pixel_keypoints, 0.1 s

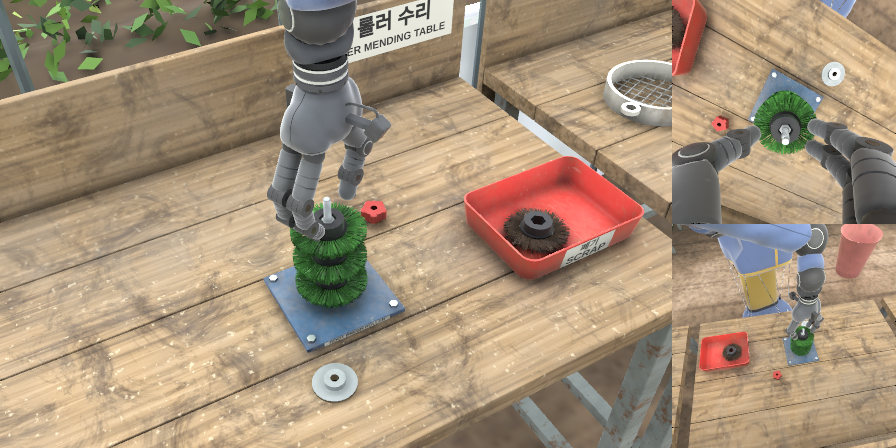R -11 -26 892, 3 74 67, -62 54 -57, 60, tips 0 -42 177, 15 40 178, -15 40 179. Base. Camera 746, -4 -74 -67

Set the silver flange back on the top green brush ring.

R490321473510416481468469477t500500500i500500500m500500500 B500500500
